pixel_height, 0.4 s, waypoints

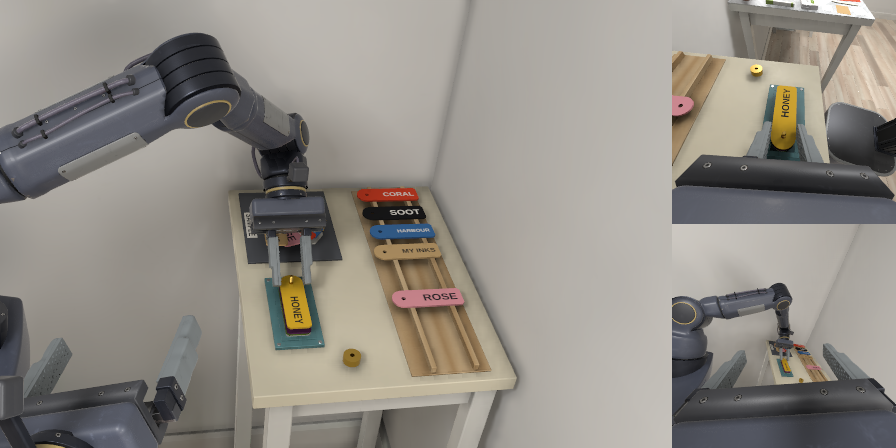R -127 482 446, 11 7 99, 92 -38 -7, 110. L 13 791 893, 15 66 -74, -98 0 -19, 35. Base. Camera 825, 6 61 79, 99 -10 0

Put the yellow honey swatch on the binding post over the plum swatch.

R121344343500500500500 L290279028500500500492
